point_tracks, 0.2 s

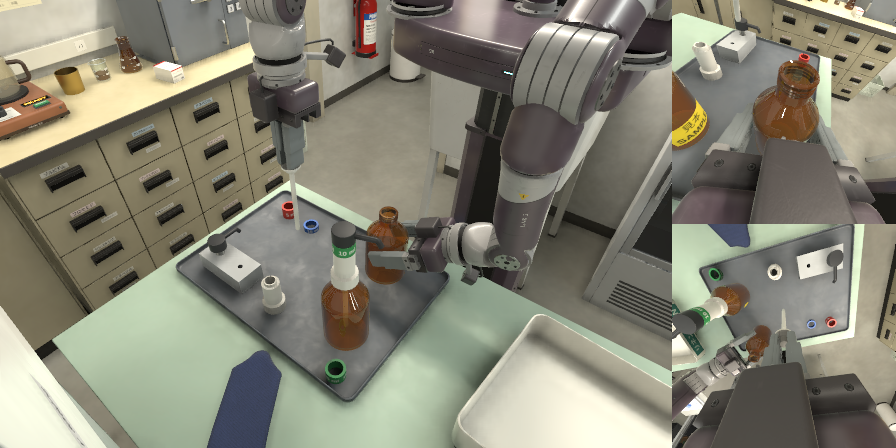R -70 -103 648, 2 75 66, -74 -43 52, 11. L 95 37 787, -77 2 64, 50 -59 63, 77. Base. Camera 633, -3 -74 -67
0: (281.0, 78.8, 0.569)
1: (296.2, 158.9, 0.640)
2: (282.4, 151.9, 0.656)
10: (446.8, 243.1, 0.710)
11: (397.0, 227.0, 0.818)
12: (374.5, 259.7, 0.756)
base: (0.000, 0.000, 0.000)

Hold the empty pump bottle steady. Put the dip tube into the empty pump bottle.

0: (313.1, 60.9, 0.554)
1: (325.2, 144.5, 0.626)
2: (311.5, 138.4, 0.641)
10: (446.9, 243.0, 0.710)
11: (396.4, 228.0, 0.816)
12: (375.3, 258.5, 0.758)
